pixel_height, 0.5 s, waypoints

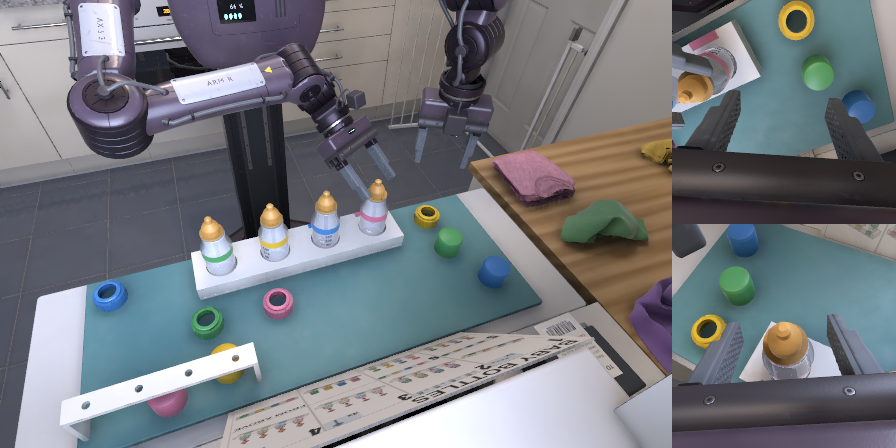R 95 507 577, 60 62 -50, -64 0 -77, 70. L 205 446 583, -1 100 0, 99 1 -17, 70. Base. Camera 670, 2 73 68, 100 -3 0

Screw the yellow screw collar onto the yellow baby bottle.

R375184201508501510500 L440157224 B500500500
